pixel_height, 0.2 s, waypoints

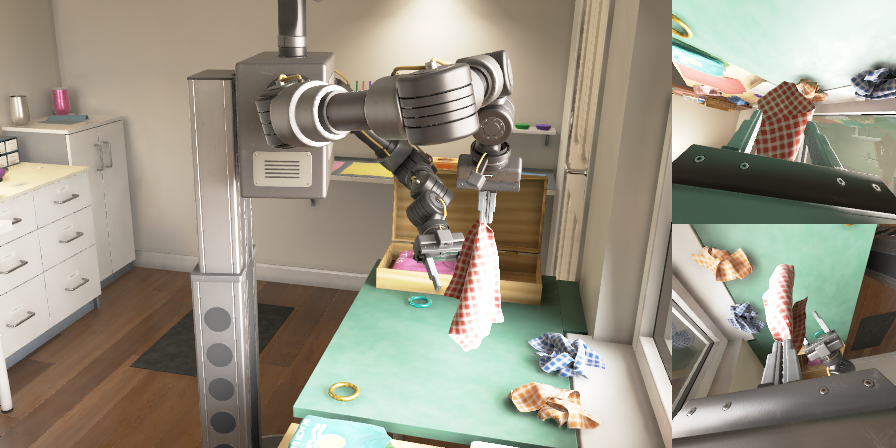R 286 373 1216, 8 94 33, -97 0 25, 2. L 256 565 1342, 19 54 -82, 97 0 23, 60. Base. Camera 742, 0 31 95, 100 -1 0

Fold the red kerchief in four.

R485214369500500500502 B500500500
